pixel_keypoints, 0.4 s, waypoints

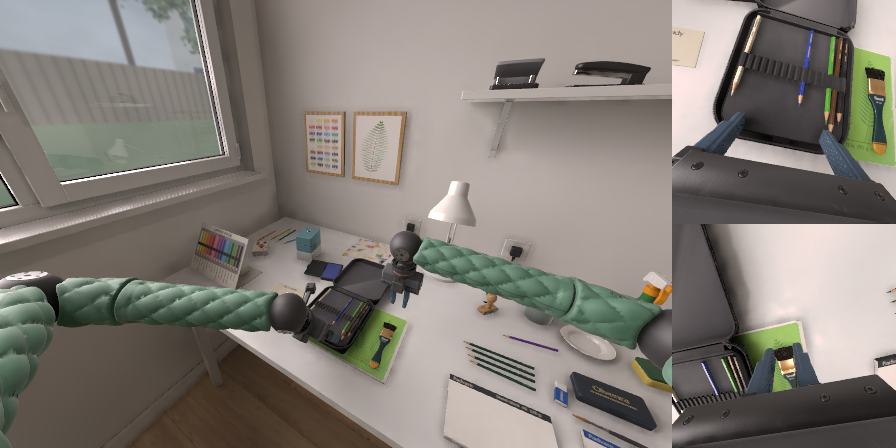R 199 244 746, 4 87 49, 86 22 -46, 26. L -48 315 705, 29 54 79, 85 22 -47, 104. Base. Camera 639, 0 -90 -43

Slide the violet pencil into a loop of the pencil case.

R608581470594620474609631468 L468646509501673509467646507 B500500500
